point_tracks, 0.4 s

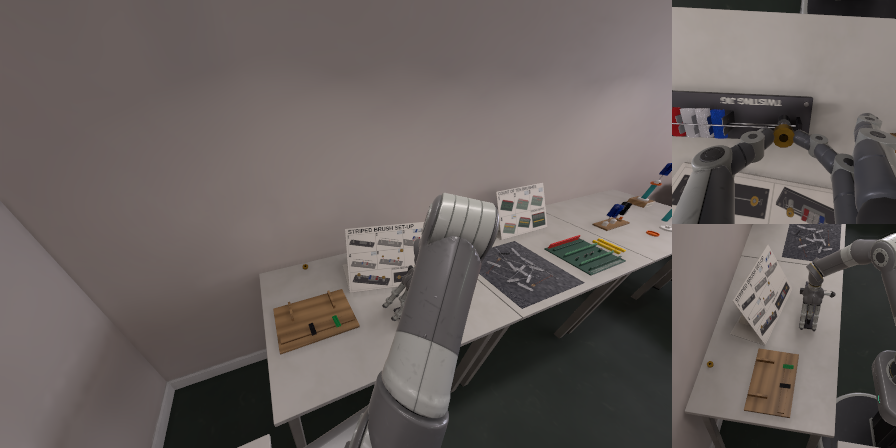R 312 322 908, 0 84 55, -94 18 -28, 23, tips 0 -25 175, 30 103 173, 0 22 177, -30 108 170. Camera 850, 0 -84 -55
0: (417.7, 281.8, 0.843)
1: (416.3, 300.8, 0.914)
2: (407.2, 303.9, 0.902)
3: (0.000, -0.025, 0.175)
4: (0.030, 0.103, 0.173)
5: (0.000, 0.022, 0.177)
6: (-0.030, 0.108, 0.170)

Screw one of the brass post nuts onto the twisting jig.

0: (417.3, 283.1, 0.847)
1: (414.4, 302.4, 0.917)
2: (408.5, 304.4, 0.909)
3: (0.000, -0.015, 0.172)
4: (0.030, 0.108, 0.170)
5: (0.000, 0.006, 0.171)
6: (-0.030, 0.107, 0.171)
